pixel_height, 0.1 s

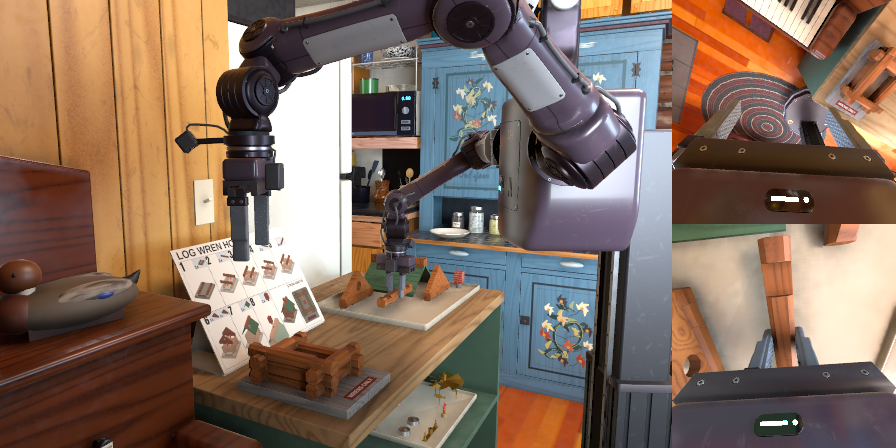R 181 454 1617, 0 100 0, 86 0 -52, 26. L -119 137 751, 0 100 0, 9 0 100, 110. Base. Camera 499, 0 14 99, 100 1 0

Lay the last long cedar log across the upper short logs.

R392285077500489500474 L252243362500500500500 B500500500
